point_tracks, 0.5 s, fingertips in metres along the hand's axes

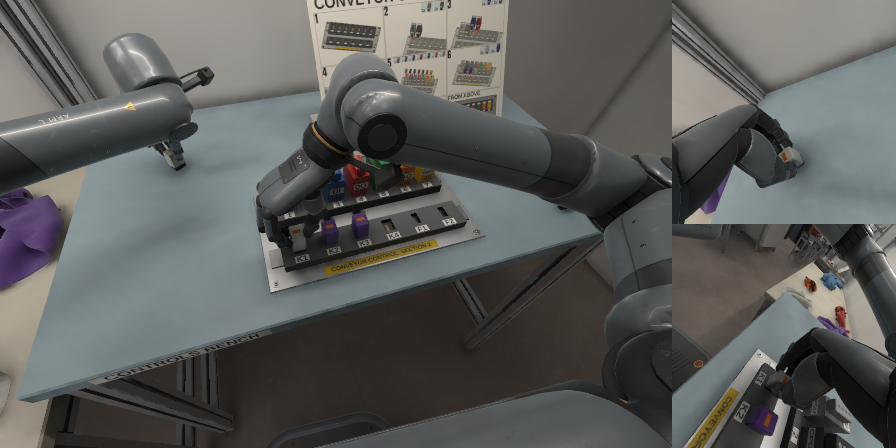R -60 15 458, 2 60 80, -95 26 -18, 15, tips 17 30 123, 25 62 124, 6 61 124, -14 43 56. L -333 -151 614, 0 62 79, 77 50 -39, 18, tips 16 -26 123, 25 -61 125, 6 -61 124, -13 -40 66. Base. Camera 1315, 0 -62 -79
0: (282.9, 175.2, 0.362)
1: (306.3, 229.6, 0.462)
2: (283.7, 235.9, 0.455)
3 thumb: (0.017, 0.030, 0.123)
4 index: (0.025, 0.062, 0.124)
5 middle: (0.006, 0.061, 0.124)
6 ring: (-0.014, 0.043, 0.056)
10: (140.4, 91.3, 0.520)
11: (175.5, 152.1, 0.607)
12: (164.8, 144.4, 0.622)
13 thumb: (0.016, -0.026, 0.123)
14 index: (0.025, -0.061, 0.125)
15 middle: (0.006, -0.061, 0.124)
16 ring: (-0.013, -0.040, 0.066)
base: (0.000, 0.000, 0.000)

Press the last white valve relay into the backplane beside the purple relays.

0: (284.6, 179.6, 0.368)
1: (302.7, 233.7, 0.466)
2: (289.6, 237.4, 0.462)
3 thumb: (0.022, 0.070, 0.102)
4 index: (0.023, 0.039, 0.114)
5 middle: (0.006, 0.037, 0.111)
6 ring: (-0.013, 0.043, 0.056)
10: (138.1, 86.9, 0.514)
11: (171.4, 147.2, 0.604)
12: (165.6, 143.0, 0.613)
13 thumb: (0.023, -0.071, 0.101)
14 index: (0.023, -0.040, 0.114)
15 middle: (0.006, -0.037, 0.111)
16 ring: (-0.013, -0.040, 0.061)
